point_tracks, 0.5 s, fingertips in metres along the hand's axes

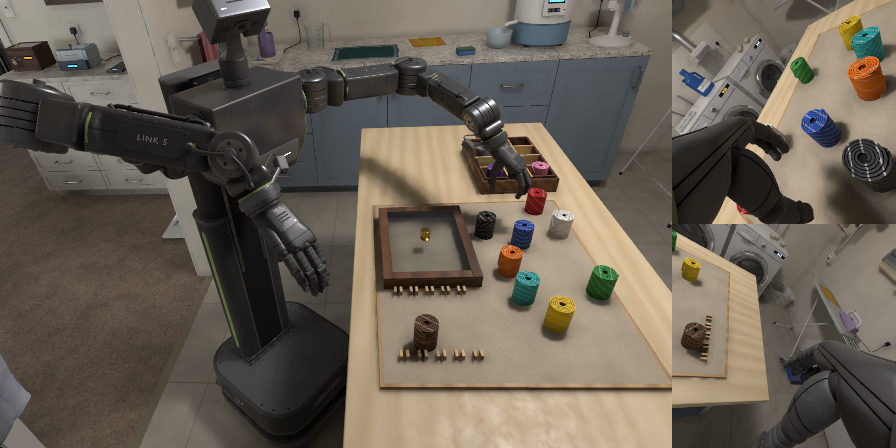R -55 71 682, 6 81 59, 75 35 -56, 81, tips 13 -10 103, 18 89 104, 3 90 105, -11 90 102, -24 88 86. L 434 -87 1107, 7 80 59, -77 -34 54, 56, tips 13 -5 105, 20 -74 105, 5 -73 105, -8 -34 55, -17 -33 50. Base. Camera 723, -7 -81 -59
0: (290.9, 204.6, 0.612)
1: (278.7, 255.6, 0.710)
2: (323.9, 281.6, 0.654)
3 thumb: (0.013, -0.010, 0.103)
4 index: (0.018, 0.089, 0.104)
5 middle: (0.003, 0.090, 0.105)
6 ring: (-0.011, 0.090, 0.102)
7 little: (-0.024, 0.088, 0.086)
10: (513.1, 146.1, 1.036)
11: (490.6, 184.6, 1.128)
12: (519.7, 193.3, 1.087)
13 thumb: (0.013, -0.005, 0.105)
14 index: (0.020, -0.074, 0.105)
15 middle: (0.005, -0.073, 0.105)
16 ring: (-0.008, -0.034, 0.055)
17 little: (-0.017, -0.033, 0.050)
base: (0.000, 0.000, 0.000)

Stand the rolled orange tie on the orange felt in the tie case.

0: (290.7, 204.6, 0.612)
1: (278.6, 255.6, 0.710)
2: (323.8, 281.5, 0.654)
10: (521.1, 178.8, 0.920)
11: (495.1, 218.9, 1.012)
12: (528.7, 230.0, 0.970)
13 thumb: (0.013, -0.004, 0.105)
14 index: (0.020, -0.073, 0.105)
